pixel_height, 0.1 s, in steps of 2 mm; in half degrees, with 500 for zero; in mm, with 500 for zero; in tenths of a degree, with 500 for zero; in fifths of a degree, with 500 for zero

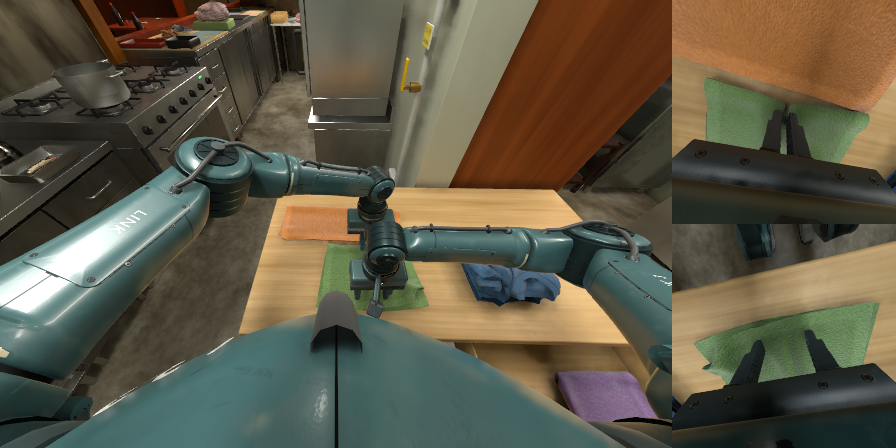R 85 511 227, 1 100 2, -100 1 -1, 56. L 83 508 366, 0 100 -4, 100 0 0, 9. Base. Head 0 49. Camera 1347, 0 75 66, 100 0 0

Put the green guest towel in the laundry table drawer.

R371293416499501500500 L365244419500500500497 B500500500 E500500
